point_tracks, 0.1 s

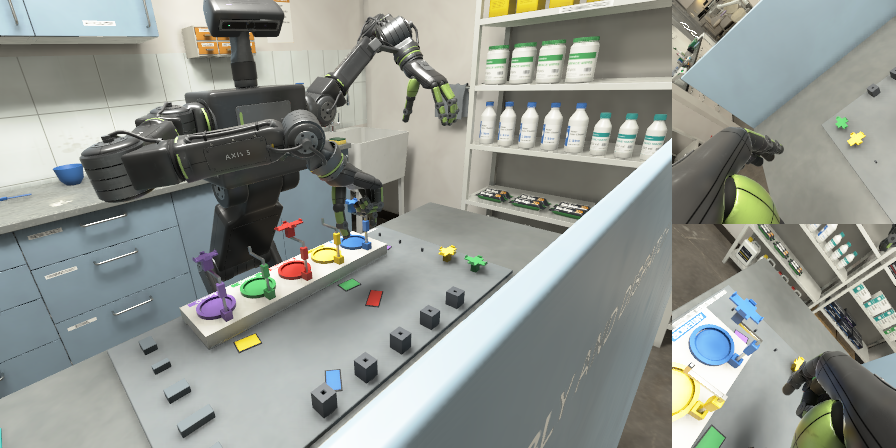R 47 3 723, 18 94 28, 74 -31 60, 39, tips 15 9 124, 15 84 125, 6 43 74, -10 40 66, -21 39 60. L 218 -257 890, 6 92 39, -66 -25 70, 96, tips 15 12 123, 21 -106 124, 4 -106 125, -13 -107 122, -28 -104 102. Base. Camera 423, -6 -92 -39
0: (348.7, 165.0, 0.690)
1: (348.1, 229.5, 0.705)
2: (368.9, 220.1, 0.740)
3: (0.015, 0.009, 0.124)
4: (0.015, 0.084, 0.125)
5: (0.006, 0.043, 0.074)
6: (-0.010, 0.040, 0.066)
7: (-0.021, 0.039, 0.060)
10: (426.0, 64.6, 0.843)
11: (405.3, 116.9, 0.931)
12: (445.0, 119.2, 0.849)
13: (0.015, 0.012, 0.123)
14: (0.021, -0.106, 0.124)
15: (0.004, -0.106, 0.125)
16: (-0.013, -0.107, 0.122)
17: (-0.028, -0.104, 0.102)
base: (0.000, 0.000, 0.000)

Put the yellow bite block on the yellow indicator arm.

0: (376.0, 169.5, 0.717)
1: (376.3, 231.6, 0.730)
2: (395.3, 222.3, 0.765)
6: (-0.010, 0.041, 0.065)
10: (426.0, 65.1, 0.844)
11: (405.3, 117.3, 0.931)
12: (445.1, 119.7, 0.850)
